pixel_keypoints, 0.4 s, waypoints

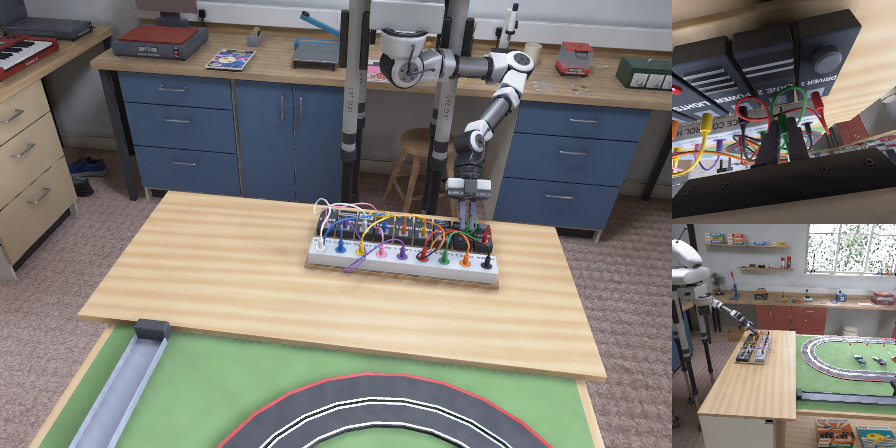R 342 4 1388, -7 99 -15, 100 6 -5, 12. Base. Camera 890, 2 -81 -58

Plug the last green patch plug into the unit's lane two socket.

R629436502623502502632503502 B500500500
